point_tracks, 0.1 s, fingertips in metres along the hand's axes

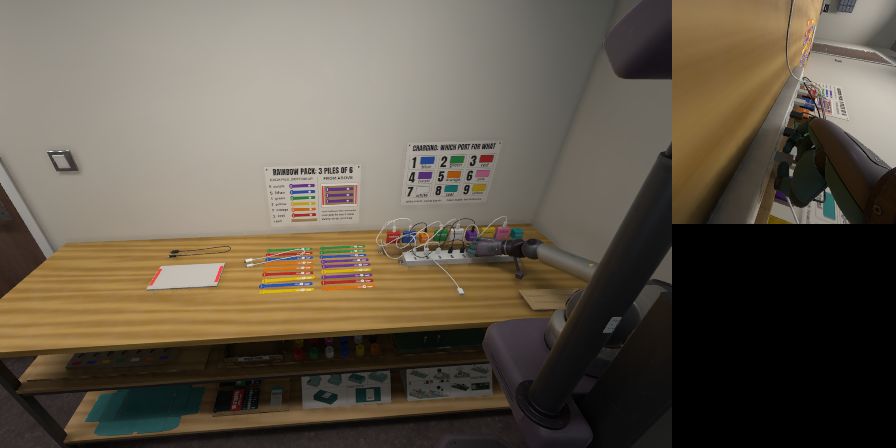R 585 105 1322, -10 -2 99, -99 2 -10, 5, tips 16 33 106, 18 60 109, 6 45 63, -10 43 56, -22 42 51. Base. Camera 823, 0 -85 -52
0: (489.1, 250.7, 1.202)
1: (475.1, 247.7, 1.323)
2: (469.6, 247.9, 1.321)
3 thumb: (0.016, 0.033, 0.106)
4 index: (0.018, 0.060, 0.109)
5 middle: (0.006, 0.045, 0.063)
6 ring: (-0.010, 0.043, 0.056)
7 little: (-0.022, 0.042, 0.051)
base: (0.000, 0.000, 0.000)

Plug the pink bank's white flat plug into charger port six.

0: (489.2, 250.5, 1.202)
1: (474.8, 247.3, 1.322)
2: (470.3, 247.5, 1.320)
3 thumb: (0.019, 0.052, 0.095)
4 index: (0.023, 0.041, 0.096)
7 little: (-0.021, 0.042, 0.051)
